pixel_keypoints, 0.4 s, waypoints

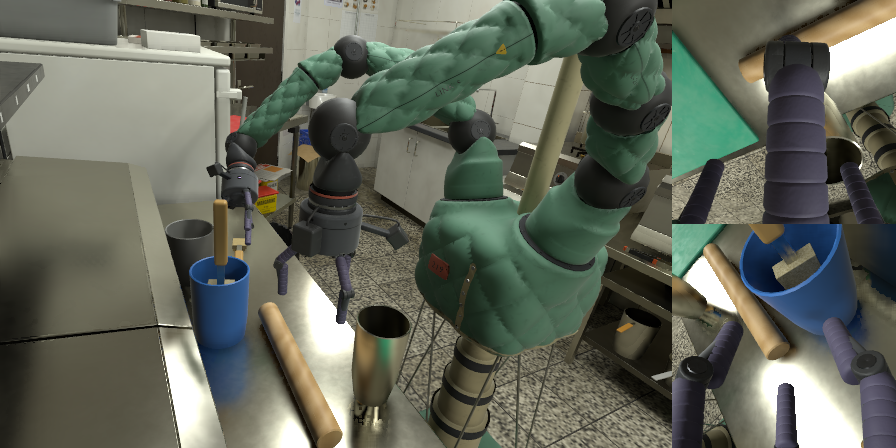R -210 20 897, 9 86 -50, -98 0 -19, 62. L -20 108 603, -10 91 41, -45 -41 79, 102. Camera 579, 10 -91 -41

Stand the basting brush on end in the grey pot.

R410461521428536584392537585 L493498500469577500504647500
